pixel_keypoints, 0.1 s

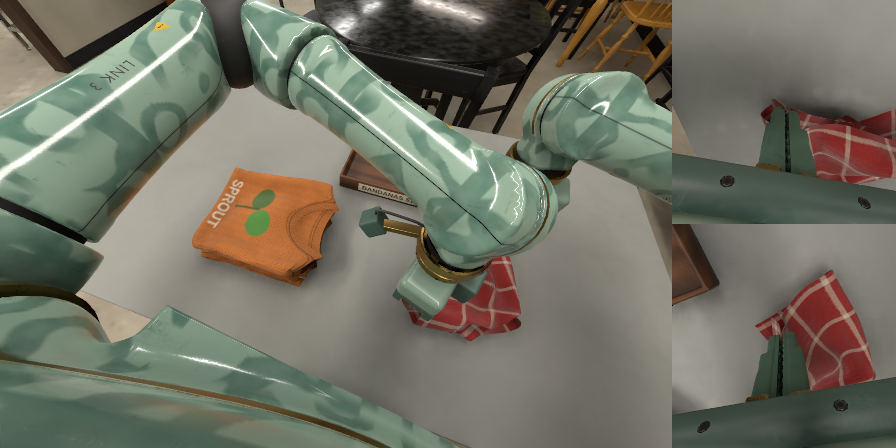R 246 1 444, -1 54 84, 90 38 -23, 2. L 118 99 380, 1 54 84, 63 -66 42, 1. Base. Camera 456, 0 -54 -84

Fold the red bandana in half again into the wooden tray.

R697417466645491474656497475 L609532467582584474577597478 B500500500
